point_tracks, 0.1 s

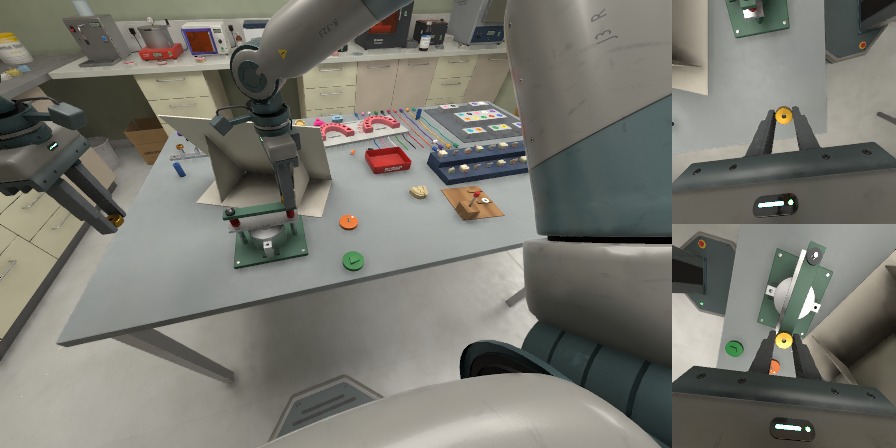R -116 -63 536, 0 67 74, -41 -68 61, 30. L -438 -8 436, -1 67 74, 22 72 -66, 31. Camera 502, 0 -67 -74
0: (276.9, 150.9, 0.447)
1: (289.4, 203.2, 0.520)
2: (283.5, 190.4, 0.551)
10: (52.6, 165.9, 0.347)
11: (103.8, 228.7, 0.419)
12: (115.4, 210.0, 0.453)

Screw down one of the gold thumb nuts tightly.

0: (276.6, 150.6, 0.447)
1: (288.6, 201.8, 0.523)
2: (284.0, 191.1, 0.549)
10: (52.7, 165.5, 0.347)
11: (104.9, 226.8, 0.422)
12: (114.5, 211.2, 0.450)
